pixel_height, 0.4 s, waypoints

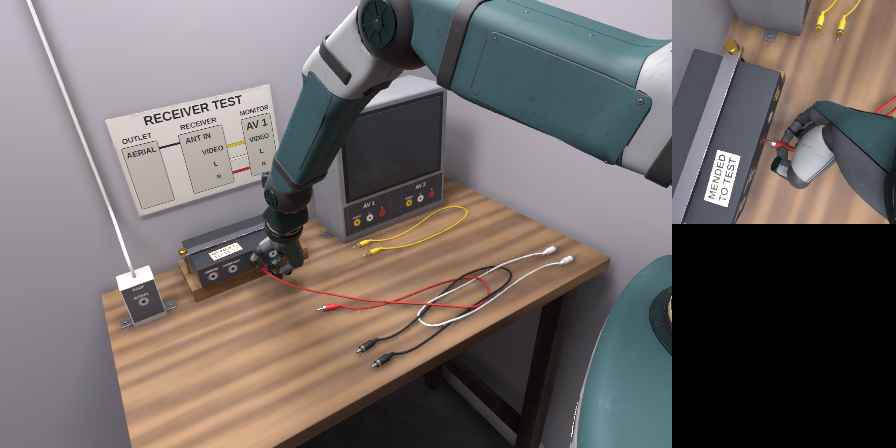R -195 528 719, -78 61 12, 62 74 27, 0, tips 18 37 106, 19 58 108, 7 45 63. Camera 568, -4 52 86, 100 8 0

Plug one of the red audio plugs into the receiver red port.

R258268040500500500501t502514492i502487492m500500500
